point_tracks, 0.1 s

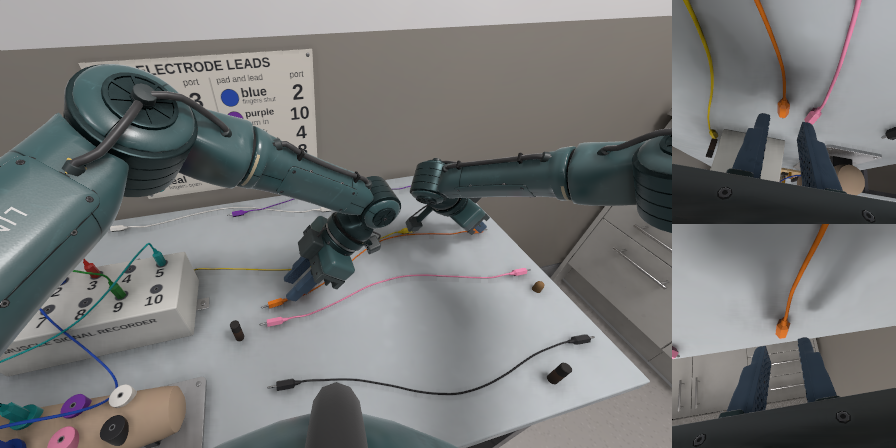R 303 -5 662, 67 32 67, -40 -61 69, 27. L -74 107 527, -63 67 40, 23 65 -72, 28. Base. Head 0 42. Camera 482, 0 -74 -67
0: (450.8, 200.5, 0.581)
1: (481.1, 227.4, 0.645)
2: (465.6, 214.4, 0.678)
10: (335.9, 240.2, 0.480)
11: (294.2, 295.6, 0.510)
12: (290.6, 273.9, 0.545)
base: (0.000, 0.000, 0.000)
head: (0.001, 0.734)

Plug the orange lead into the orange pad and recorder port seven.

0: (450.1, 201.4, 0.589)
1: (480.3, 229.0, 0.652)
2: (466.3, 216.3, 0.683)
10: (328.8, 246.7, 0.484)
11: (287.4, 300.0, 0.516)
12: (284.9, 279.4, 0.549)
